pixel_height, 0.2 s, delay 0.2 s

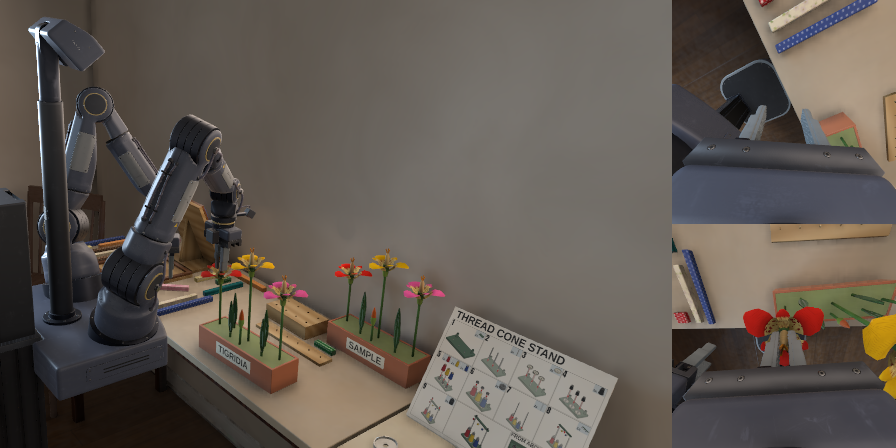R -271 670 1642, -3 100 2, 73 3 -68, 11. L -465 743 1720, -1 100 0, 97 1 24, 50. Base. Camera 925, 2 30 95, 100 -8 0

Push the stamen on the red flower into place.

R221265254497496496499 L159273182 B500500500
